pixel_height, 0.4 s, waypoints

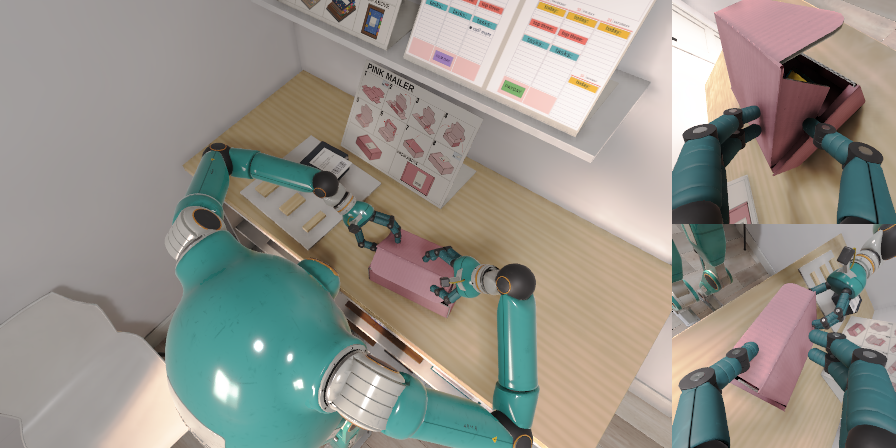R 138 990 492, -55 70 46, -8 -59 80, 55, tips 0 -37 145, 12 35 147, -12 35 146. L 37 1084 635, 66 64 -40, -74 65 -17, 46, tips 0 29 144, 12 -33 147, -12 -33 147. Base. Camera 1190, -8 84 54, 100 9 0

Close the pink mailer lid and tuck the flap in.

R410262195498504500501t500500500i500501500m500500500 L386243097500500501516t500519502i500503500m500500500 B500500500
